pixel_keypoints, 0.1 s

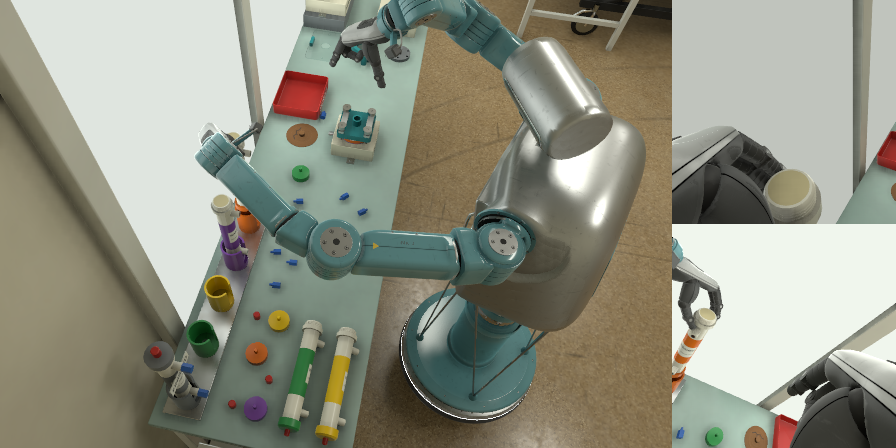R 43 -318 1116, -2 55 83, -85 -45 28, 72, tips 15 -12 123, 16 105 124, 6 44 74. L -236 -176 1218, 28 13 95, 76 58 -30, 32, tips 14 -22 123, 21 -71 125, 4 -67 125. Base. Camera 1254, 3 -55 -83

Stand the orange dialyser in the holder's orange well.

R523198500t500500500i500500500m500500500 L370363504403393505392380502t502468489i499523493m500514495 B500500500
